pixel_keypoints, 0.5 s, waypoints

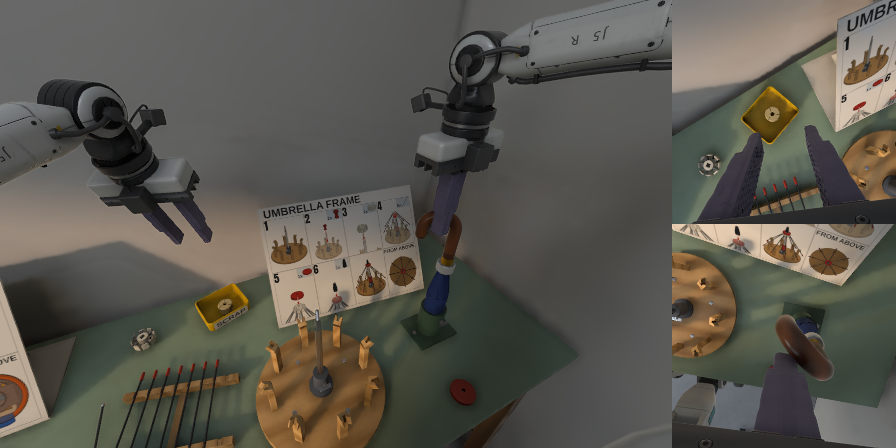R 186 5 509, 0 83 55, 88 -26 39, 0. L -271 21 536, 6 58 81, 100 -6 -3, 45. Base. Camera 601, 0 -83 -56

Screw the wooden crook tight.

R616405510596502510605497510 L319451500 B500500500
